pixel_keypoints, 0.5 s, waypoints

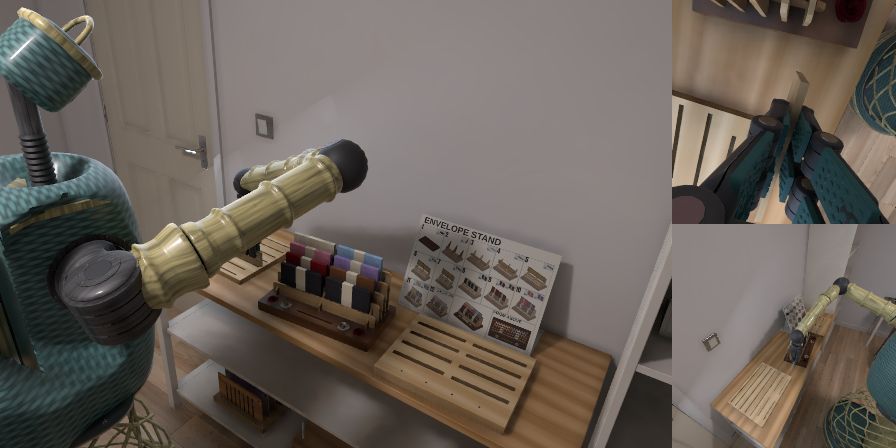R -270 82 1604, -4 89 46, -57 36 -74, 5. Base. Camera 1744, 3 -89 -45

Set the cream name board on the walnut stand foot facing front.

R456496416457548418454551422 B500500500
